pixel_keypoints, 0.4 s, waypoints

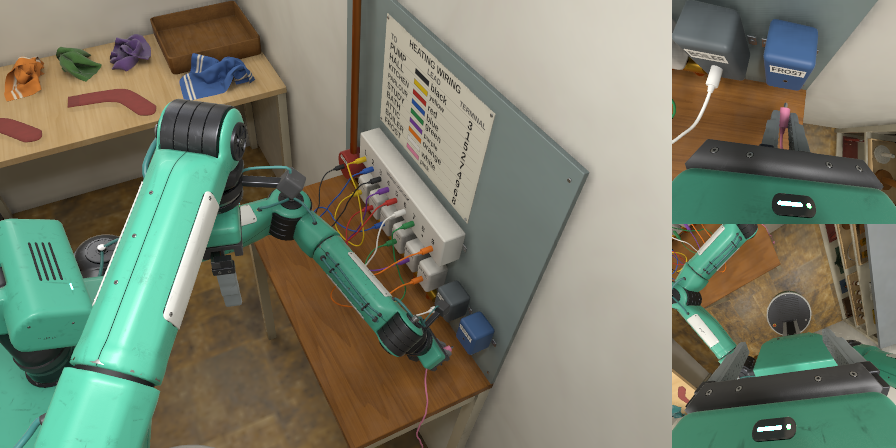R -139 48 734, 0 67 74, 16 73 -66, 110. L 249 293 1289, 57 33 75, 41 68 -61, 13. Base. Camera 2110, -1 -67 -74

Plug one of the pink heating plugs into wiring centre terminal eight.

R380457500393499500396613500 L582673501607691503602681497 B500500500
